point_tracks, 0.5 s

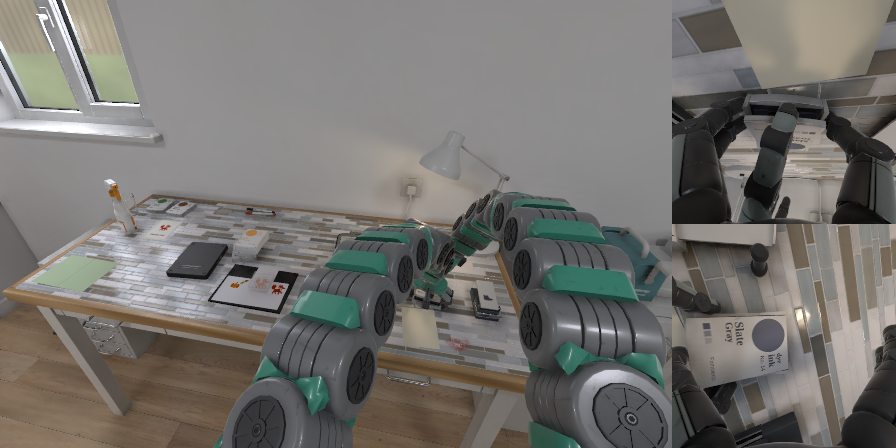R 301 161 995, -22 59 78, 38 -68 63, 126, tips 0 -103 125, 12 102 129, -12 102 129. L 278 224 947, 19 59 79, -92 -18 35, 79, tips 0 50 145, 12 -47 147, -12 -47 147. Camera 713, 0 -85 -53
0: (448.6, 254.3, 0.902)
1: (425.3, 292.6, 0.950)
2: (433.9, 256.4, 1.041)
3: (0.000, -0.103, 0.125)
4: (0.012, 0.102, 0.129)
5: (-0.012, 0.102, 0.129)
10: (428.9, 279.4, 0.852)
11: (410.4, 292.9, 0.964)
12: (444.0, 301.7, 0.929)
13: (0.000, 0.050, 0.145)
14: (0.012, -0.047, 0.147)
15: (-0.012, -0.047, 0.147)

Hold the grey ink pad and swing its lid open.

0: (461.3, 238.9, 0.863)
1: (431.4, 270.7, 0.943)
2: (447.1, 231.9, 1.002)
3: (0.000, -0.102, 0.125)
4: (0.012, 0.102, 0.128)
5: (-0.012, 0.102, 0.128)
10: (428.9, 279.7, 0.852)
11: (412.8, 293.9, 0.961)
12: (441.5, 301.4, 0.931)
13: (0.000, 0.041, 0.145)
14: (0.012, -0.039, 0.147)
15: (-0.012, -0.038, 0.147)
